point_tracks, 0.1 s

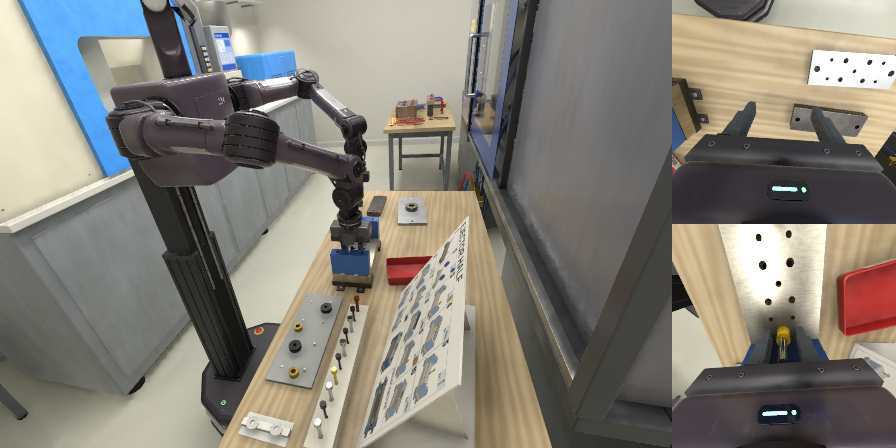R 53 104 942, 10 87 48, 97 3 -26, 34. L 93 -100 1256, 10 87 49, 24 -50 83, 80. Base. Camera 624, -10 -87 -49
0: (349.5, 222.9, 0.884)
1: (343.9, 257.2, 0.949)
2: (361.6, 258.3, 0.935)
10: (356.1, 169.4, 1.198)
11: (360.3, 192.7, 1.298)
12: (355.9, 203.5, 1.215)
base: (0.000, 0.000, 0.000)

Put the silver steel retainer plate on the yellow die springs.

0: (349.1, 219.6, 0.878)
1: (343.4, 254.3, 0.943)
2: (361.4, 255.3, 0.929)
10: (355.7, 169.0, 1.202)
11: (360.6, 192.3, 1.301)
12: (354.8, 203.0, 1.220)
